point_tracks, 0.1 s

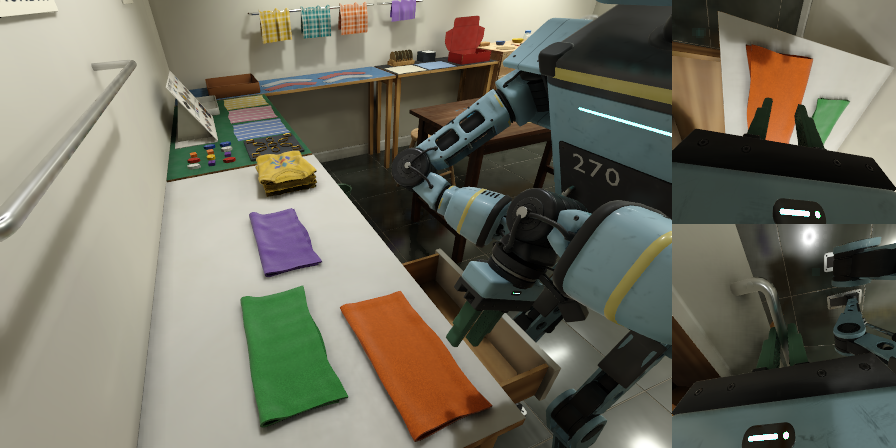R 382 210 824, -14 85 51, 93 -6 35, 12. L 196 171 524, -35 85 40, -88 -14 -46, 33. Base. Camera 1349, -5 -82 -56
0: (515.4, 271.9, 0.763)
1: (489.8, 311.9, 0.819)
2: (500.2, 309.8, 0.830)
10: (507.7, 273.0, 0.476)
11: (451.8, 335.6, 0.512)
12: (476.2, 335.4, 0.536)
base: (0.000, 0.000, 0.000)

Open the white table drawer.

0: (516.5, 271.4, 0.764)
1: (492.9, 311.4, 0.821)
2: (502.5, 309.4, 0.831)
10: (507.8, 272.9, 0.476)
11: (451.9, 335.6, 0.512)
12: (476.3, 335.4, 0.536)
